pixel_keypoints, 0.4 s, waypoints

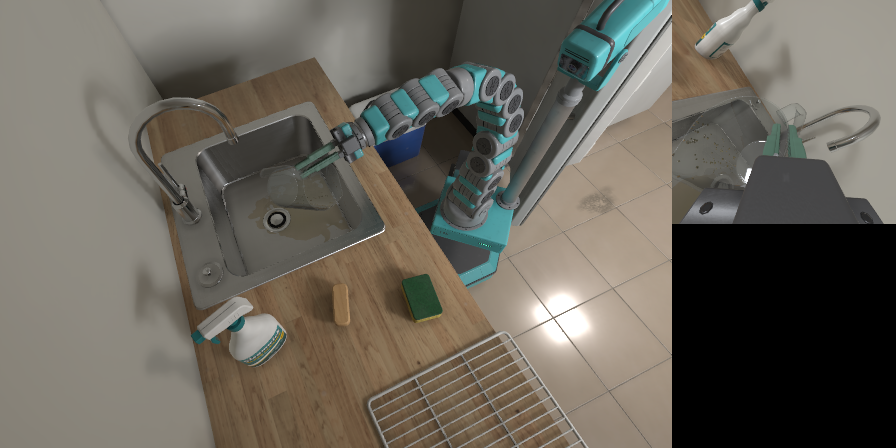R -76 -123 813, -85 52 -2, -46 -78 -43, 10. Camera 983, -9 -49 -87

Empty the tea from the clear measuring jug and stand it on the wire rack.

R528378423491443430484432439
